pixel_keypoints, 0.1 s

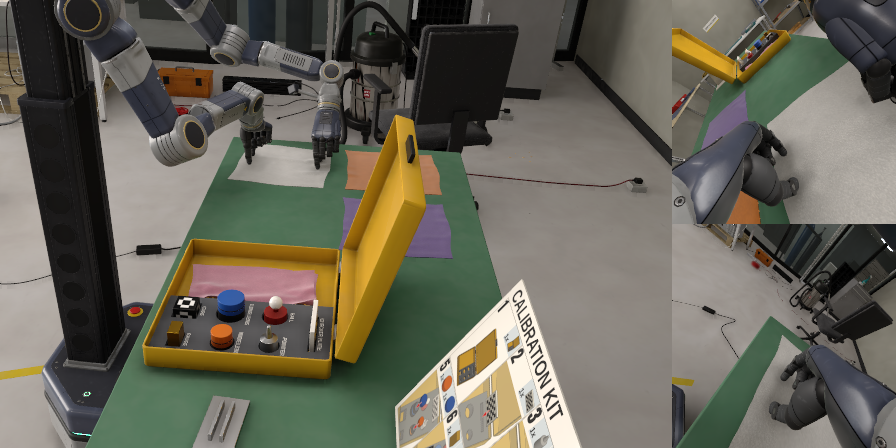R -234 -190 1806, -5 85 52, 9 -52 85, 21, tips 15 22 125, 15 71 126, 6 44 74, -10 40 66, -21 39 59. L -47 -173 1797, -5 87 49, 9 -48 87, 21, tips 15 -22 124, 15 -72 125, 6 -43 74, -10 -40 66, -21 -39 60. Base. Camera 771, 6 -86 -50

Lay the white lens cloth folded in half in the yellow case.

R414335500413402498416390502t500498500i499502500m500500500r500500500l500500500 L484343500483399502481410498t500503500i500498501m500500499r500500500l500500500 B500500500
